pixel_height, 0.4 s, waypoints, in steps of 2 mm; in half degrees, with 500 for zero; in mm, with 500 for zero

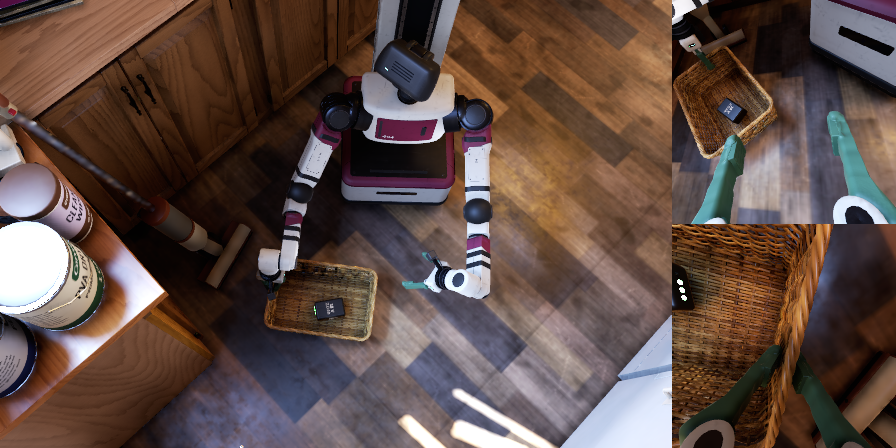R -204 2090 492, -3 99 -16, -98 0 17, 7. L 264 1906 498, -54 75 37, 57 1 82, 100. Camera 2190, 1 95 32, 100 -1 0

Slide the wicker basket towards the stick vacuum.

R271285049500501500540 L416270142
